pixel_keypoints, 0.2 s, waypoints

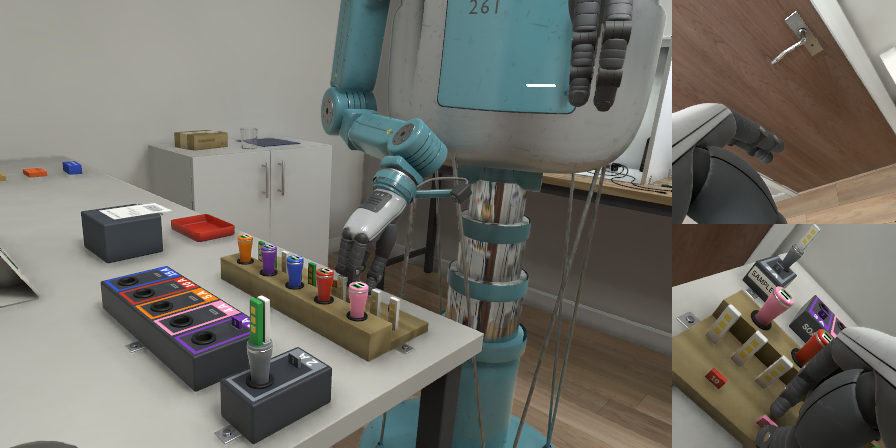R 38 89 708, -11 97 21, -69 7 -72, 4, tips 15 33 124, 16 60 125, 6 44 74. L 207 -112 422, -4 96 28, 39 -24 89, 96, tips 15 12 123, 21 -106 124, 4 -106 125. Base. Camera 313, 4 -96 -28

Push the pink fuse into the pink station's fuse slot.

R537471501532593504519598499t500500500i500500500m499500501 L773101499 B500500500
